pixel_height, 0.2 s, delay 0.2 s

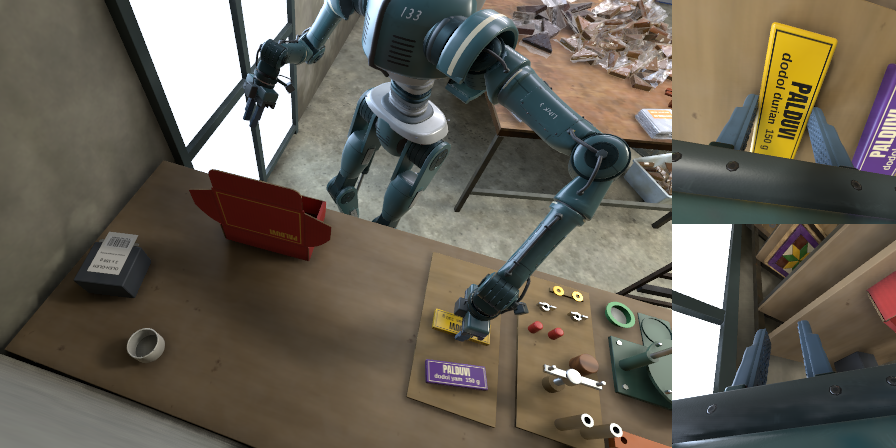R -218 741 882, -39 87 -30, 60 -1 -80, 30. L 369 851 287, 1 100 0, -29 0 -96, 52. Base. Camera 878, 5 83 56, 100 -6 0

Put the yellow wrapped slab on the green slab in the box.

R249119137 L465311092500500500496 B500500500
